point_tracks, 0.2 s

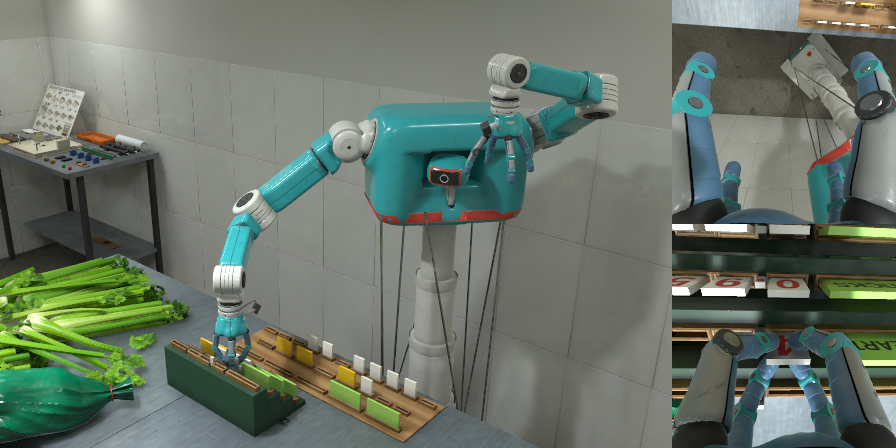R -257 336 1755, -1 95 31, 11 31 -94, 17, tips 0 -15 122, 14 0 123, 0 15 123, -15 0 122. L 362 -124 1563, -1 93 36, -99 4 -13, 126, tips 0 73 123, 73 0 123, 0 -73 123, -73 0 123. Base. Camera 1063, 1 -93 -36
0: (229.7, 314.0, 1.717)
1: (231.9, 354.2, 1.772)
2: (231.5, 361.5, 1.737)
3: (0.000, -0.015, 0.122)
4: (0.014, 0.000, 0.123)
5: (0.000, 0.015, 0.123)
6: (-0.015, 0.000, 0.122)
10: (503.2, 113.9, 1.520)
11: (466.3, 168.4, 1.553)
12: (529.5, 166.2, 1.573)
13: (0.000, 0.073, 0.123)
14: (0.073, 0.000, 0.123)
15: (0.000, -0.073, 0.123)
16: (-0.073, 0.000, 0.123)
base: (0.000, 0.000, 0.000)

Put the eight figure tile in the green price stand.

0: (229.5, 302.1, 1.705)
1: (231.8, 341.2, 1.769)
2: (231.1, 352.1, 1.716)
3: (0.000, -0.025, 0.122)
4: (0.026, 0.000, 0.123)
5: (0.000, 0.025, 0.123)
6: (-0.025, 0.000, 0.122)
10: (503.2, 113.8, 1.520)
11: (466.4, 168.3, 1.554)
12: (529.5, 166.2, 1.573)
